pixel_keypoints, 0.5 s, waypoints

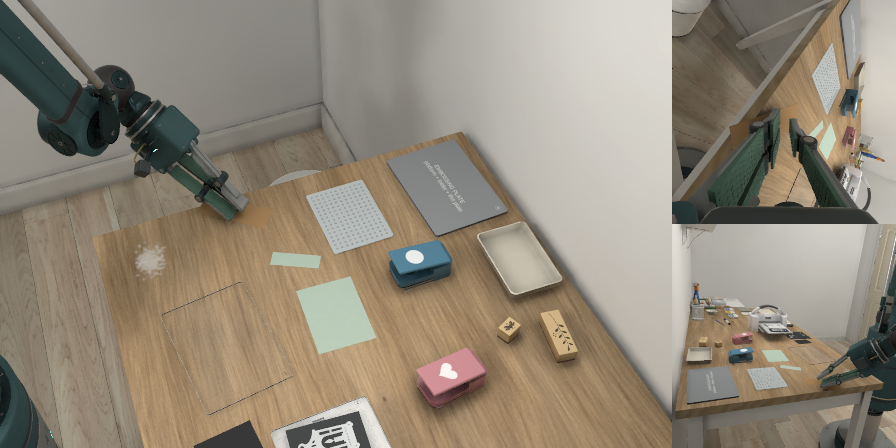R -198 -44 1605, 68 66 32, 61 -28 -74, 18. Camera 1952, -3 -66 -75

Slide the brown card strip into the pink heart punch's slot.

R357378520389458511397452505
